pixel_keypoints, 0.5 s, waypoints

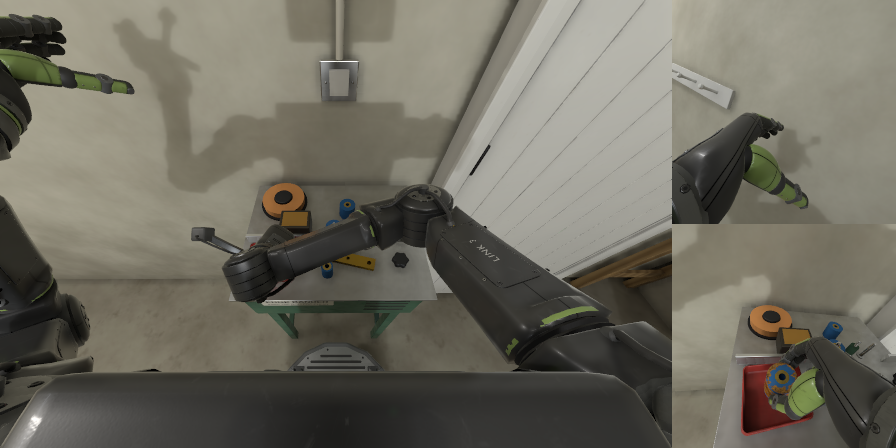R -167 66 553, -37 39 84, 42 -74 53, 39, tips 15 18 124, 23 72 125, 5 72 125, -10 42 56, -22 42 51. L -344 -229 309, 38 -54 76, 77 64 7, 96, tips 15 12 123, 21 -106 124, 4 -106 125, -13 -107 122, -28 -104 102. Base. Head 0 54. Camera 562, 0 -58 -81

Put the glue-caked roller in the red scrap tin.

R440521540429556541438534525t502543484i498478494m500478492r500501500l501499501 L121249502287295501216208501
